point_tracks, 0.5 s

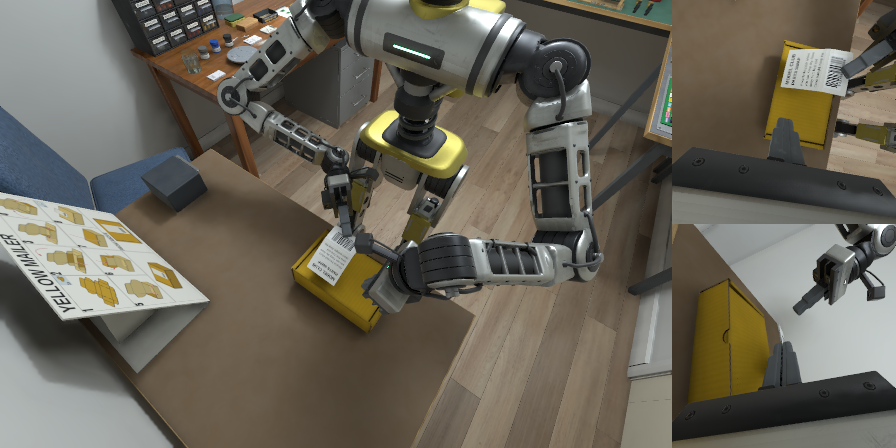R 24 19 662, 13 86 -49, -10 -48 -87, 0. L 62 114 557, -36 32 87, 59 -65 48, 0. Base. Camera 691, 1 -56 -83
0: (338.7, 188.0, 0.721)
1: (346.3, 233.8, 0.671)
2: (345.7, 229.7, 0.653)
10: (405.0, 272.9, 0.452)
11: (371.3, 280.4, 0.562)
12: (365.6, 288.4, 0.552)
base: (0.000, 0.000, 0.000)

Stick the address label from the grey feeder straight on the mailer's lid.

0: (342.1, 192.1, 0.722)
1: (351.2, 238.4, 0.675)
2: (350.9, 234.6, 0.657)
10: (405.1, 272.8, 0.452)
11: (371.3, 280.3, 0.562)
12: (365.5, 288.3, 0.552)
